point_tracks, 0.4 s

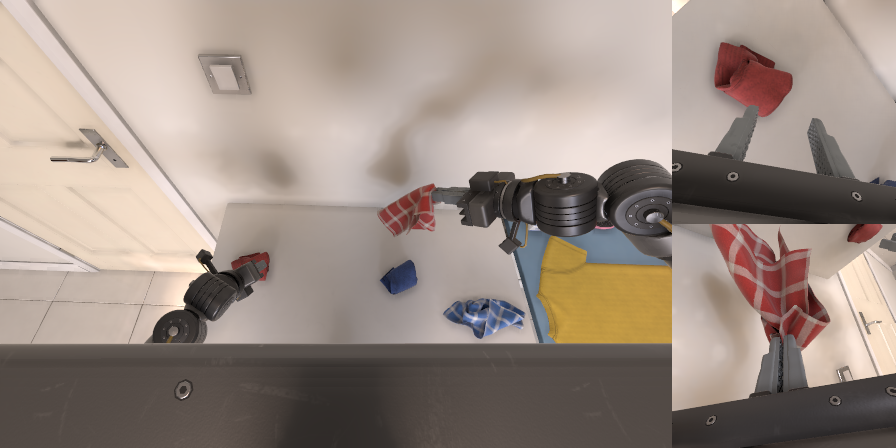R 209 -59 591, -59 -15 80, -71 57 -42, 2. L -222 123 781, 11 -9 99, 87 -47 -14, 54. Base. Head 0 60. Camera 1619, 0 -50 -87
0: (500.8, 198.5, 0.496)
1: (442.1, 190.7, 0.596)
2: (435.9, 196.5, 0.587)
10: (230.6, 282.4, 0.662)
11: (263.0, 262.9, 0.776)
12: (239.8, 275.5, 0.786)
base: (0.000, 0.000, 0.000)
head: (0.000, 1.046)

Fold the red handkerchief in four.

0: (480.4, 200.9, 0.494)
1: (424.6, 193.0, 0.594)
2: (418.8, 198.3, 0.586)
10: (226.0, 290.8, 0.654)
11: (265.0, 270.2, 0.760)
12: (240.3, 274.9, 0.779)
